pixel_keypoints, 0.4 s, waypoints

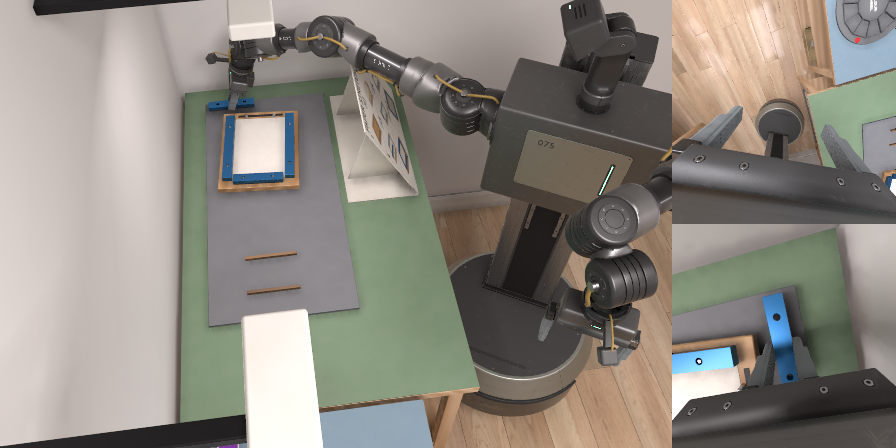R -310 -364 1961, -30 60 74, -13 -79 59, 25. L 405 201 1093, 2 60 80, -92 -30 25, 110. Base. Camera 2166, -2 -60 -80

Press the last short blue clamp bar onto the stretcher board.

R415256467407309472407301465 L763626500703659500782699500 B500500500
